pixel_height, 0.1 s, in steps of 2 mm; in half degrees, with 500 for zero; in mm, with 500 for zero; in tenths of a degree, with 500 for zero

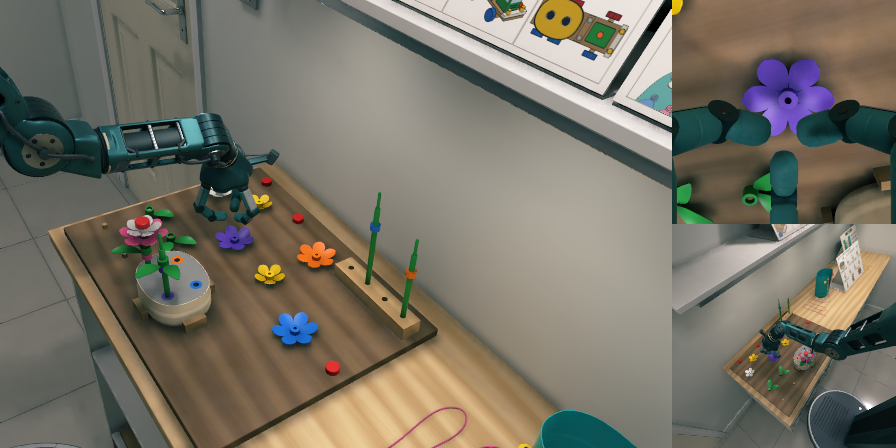R -151 754 993, 7 100 6, -13 7 -99, 20, tips 0 -18 137, 16 9 136, -16 9 136. Base. Camera 1634, 4 61 80, 100 -7 0

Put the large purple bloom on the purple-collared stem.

R232221435500500500501t500500500i500500500m501500500 B500500500
